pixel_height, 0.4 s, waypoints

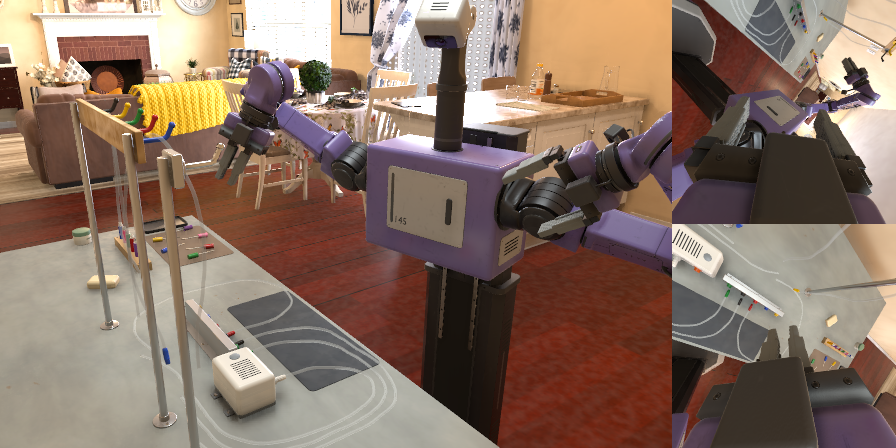R -224 305 1106, -46 88 -11, -88 -44 19, 17. L 303 271 827, -63 54 56, -59 -80 11, 94. Base. Camera 674, 0 35 94, 100 0 0

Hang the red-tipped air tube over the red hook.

R218215239494549473500 L529201403500500500500 B500500500
